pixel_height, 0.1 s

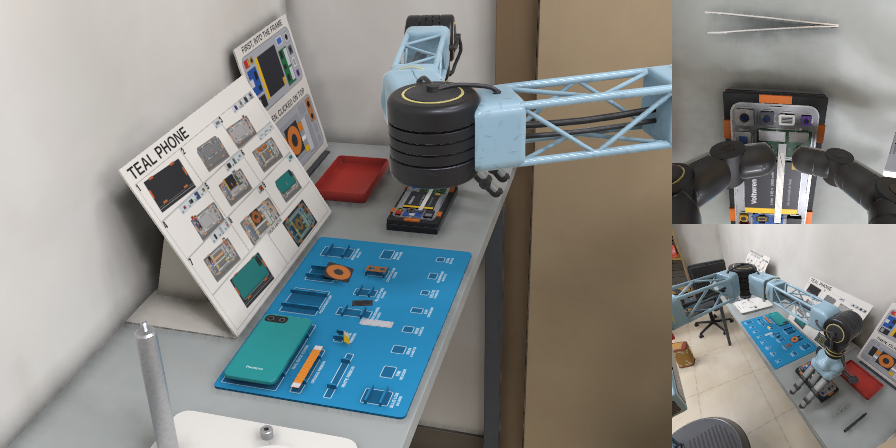R 133 723 1529, 0 100 0, 95 0 -32, 12, tips 0 -19 158, 30 125 157, 0 17 160, -30 122 159. Camera 759, -3 46 89, 100 7 0

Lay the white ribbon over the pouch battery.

R432185029500500500501t500500500i500500500m500500500r500503498
